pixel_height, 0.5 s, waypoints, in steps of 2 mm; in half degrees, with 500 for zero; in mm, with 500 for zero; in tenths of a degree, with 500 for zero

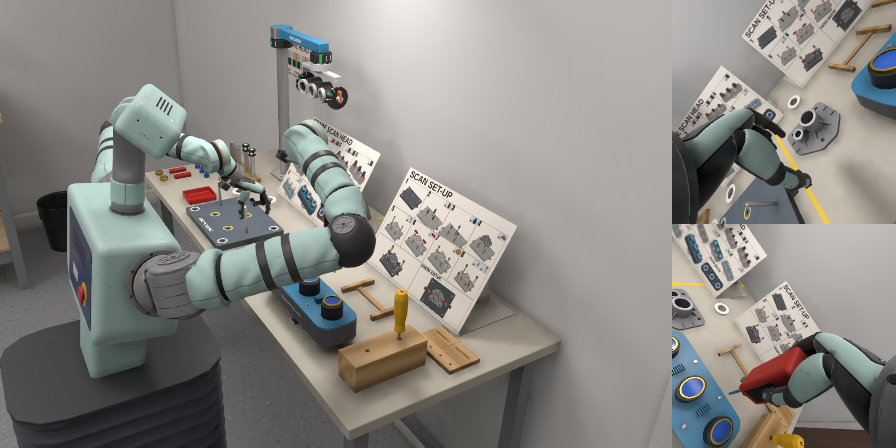R 6 615 1293, 0 100 -1, 73 0 69, 36, tips 13 14 105, 17 63 105, 3 64 106. L -215 777 1581, -1 100 0, -91 -1 -42, 40, tips 13 -3 105, 13 -75 105, 6 -37 62. Base. Camera 1746, 1 46 89, 100 -1 0

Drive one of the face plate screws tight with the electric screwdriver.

R334211556501498500485t502524494i500484496m500491498 L254212485500500500499t500499500i500500500m500500500 B500500500
